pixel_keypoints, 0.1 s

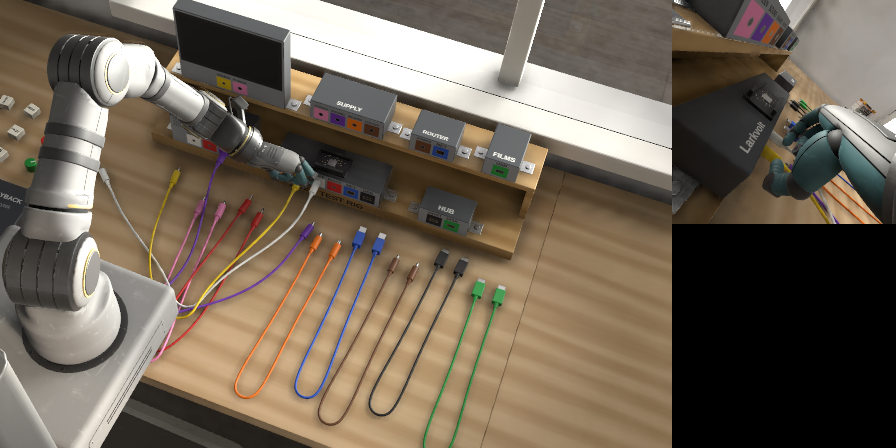R -69 -71 1648, 25 52 82, 90 18 -39, 12, tips 14 22 91, 14 56 92, 5 36 62. Base. Camera 2160, 4 -56 -83

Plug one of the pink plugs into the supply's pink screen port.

R431387478445445479461449479t500499500i500501500m500500500 B500500500
